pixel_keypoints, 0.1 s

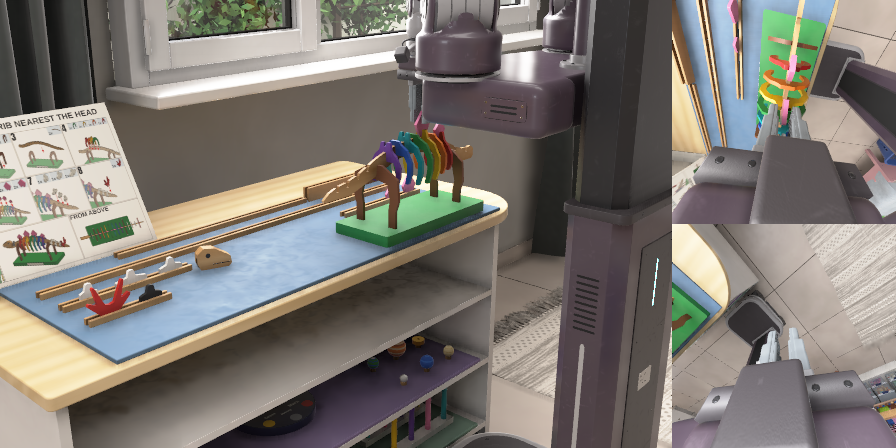R 564 -313 1782, 2 95 31, 95 -11 29, 16. L 174 -218 1667, 1 95 30, 72 21 -67, 19. Base. Camera 1280, -2 -95 -31

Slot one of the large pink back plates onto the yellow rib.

R762198500 L586249500591340501578337499 B500500500
